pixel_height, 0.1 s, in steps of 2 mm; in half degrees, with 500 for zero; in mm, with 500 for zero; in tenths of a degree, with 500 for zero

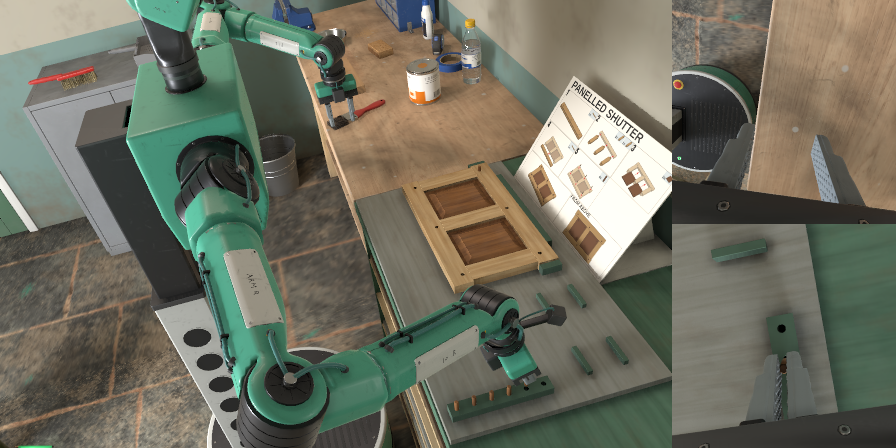R 178 907 610, 33 94 7, 19 1 -98, 6. L -134 841 1482, 0 100 0, 98 -1 20, 50. Base. Camera 1870, -11 64 76, 98 18 0

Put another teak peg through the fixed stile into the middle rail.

R525358492500500500494 L341118514500500500500 B500500500
